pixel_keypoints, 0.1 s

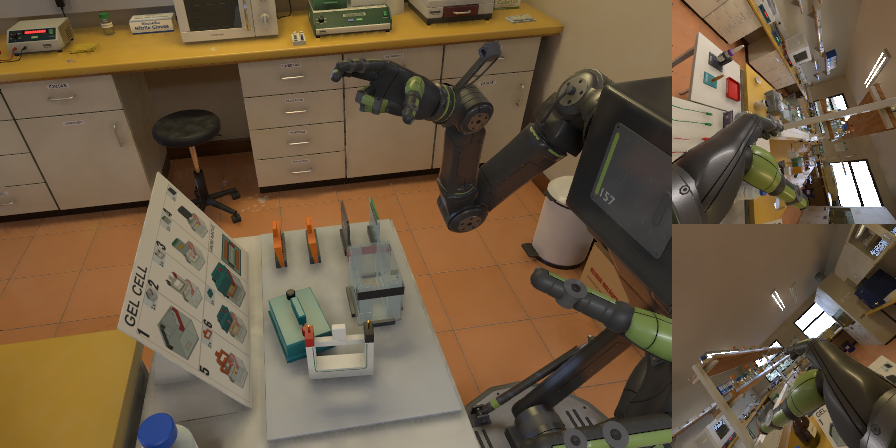R 54 -182 662, -48 44 -76, -79 -59 16, 96, tips 15 -12 123, 23 106 124, 6 106 125, -9 40 68, -22 38 62. L 146 92 327, -97 -22 6, 22 -83 51, 96, tips 15 12 123, 21 -106 124, 4 -106 125, -13 -107 122, -28 -104 102. Base. Camera 1586, -4 -78 -62

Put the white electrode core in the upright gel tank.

R568279499571339499504271499t500500500i500500500m500500500r500500499l501501498 L873760500709586500711833500 B500500500
